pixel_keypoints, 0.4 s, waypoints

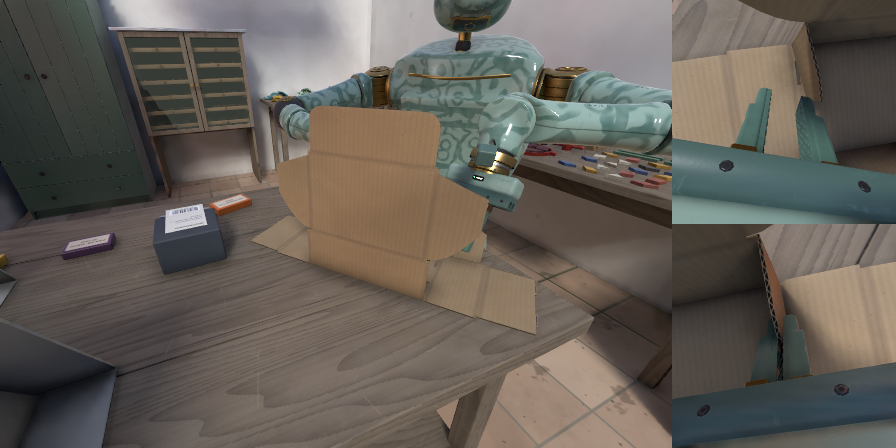R -26 24 643, -28 95 -10, -89 -22 41, 2. L 207 29 515, -33 93 16, -66 -35 66, 24. Base. Camera 365, -1 -88 -48

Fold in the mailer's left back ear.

R502442504490522509483520505 L645391513606479593638505479 B500500500
